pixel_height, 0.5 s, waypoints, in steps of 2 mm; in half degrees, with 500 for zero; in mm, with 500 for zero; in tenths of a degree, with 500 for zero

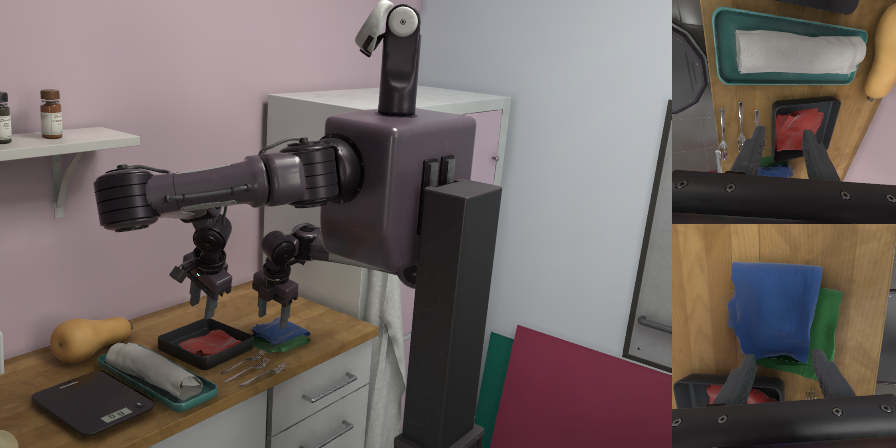R -117 753 1734, -5 97 22, 82 16 -55, 60. L -257 634 1501, -16 92 35, -74 -35 58, 40. Base. Camera 1708, 2 27 96, 100 -6 0

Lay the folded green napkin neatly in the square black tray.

R287314480494502510503 L201305537 B500500500
